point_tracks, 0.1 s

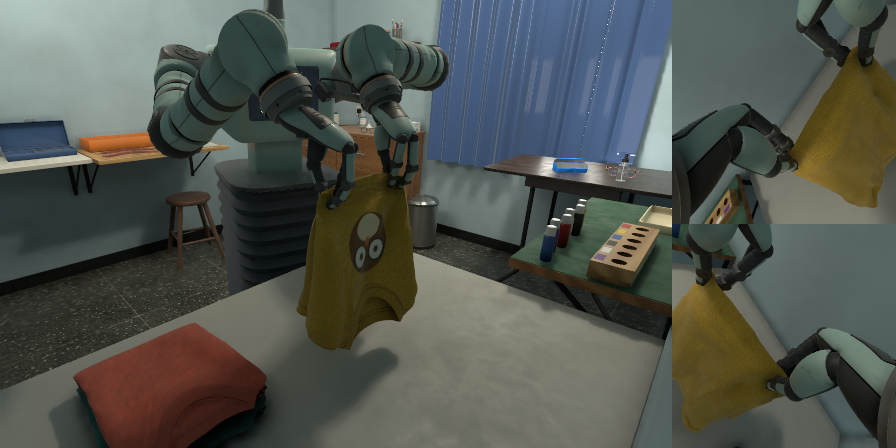R -5 -32 482, 0 94 34, 87 17 -46, 0, tips 14 29 105, 18 42 105, 4 42 105. L 85 -64 570, 0 94 35, -53 -29 80, 1, tips 7 -28 105, 18 -39 105, 4 -45 107. Base. Camera 398, 0 -94 -34
0: (330.4, 96.8, 0.441)
1: (324.0, 196.2, 0.487)
2: (338.0, 198.4, 0.478)
3: (0.014, 0.029, 0.105)
4: (0.018, 0.042, 0.105)
5: (0.004, 0.042, 0.105)
10: (396.9, 94.4, 0.528)
11: (388.0, 178.2, 0.578)
12: (397.2, 181.1, 0.562)
13: (0.007, -0.028, 0.105)
14: (0.018, -0.039, 0.105)
15: (0.004, -0.045, 0.107)
base: (0.000, 0.000, 0.000)

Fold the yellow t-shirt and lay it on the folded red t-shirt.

0: (331.7, 96.2, 0.442)
1: (325.2, 195.4, 0.488)
2: (339.1, 197.6, 0.479)
3: (0.018, 0.069, 0.080)
4: (0.014, 0.013, 0.087)
5: (0.004, 0.028, 0.097)
10: (398.1, 94.1, 0.530)
11: (389.3, 177.8, 0.579)
12: (398.1, 180.5, 0.563)
13: (0.019, -0.070, 0.080)
14: (0.015, -0.015, 0.088)
15: (0.004, -0.028, 0.097)
base: (0.002, -0.005, 0.000)
